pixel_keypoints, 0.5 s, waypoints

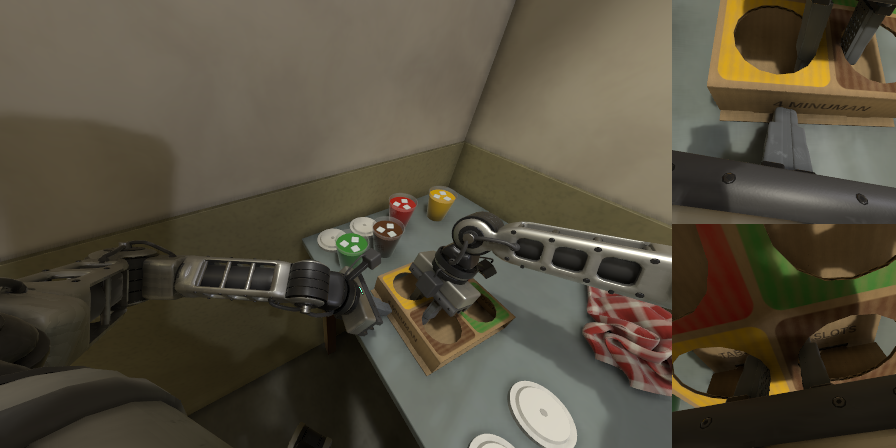R 167 182 476, -28 81 52, 42 59 -69, 24. L 100 177 483, 68 41 61, 27 63 -73, 0. Base. Camera 472, 0 -75 -66

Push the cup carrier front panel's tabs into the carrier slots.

R610571504573621498585644507 L513603505552630504548617504
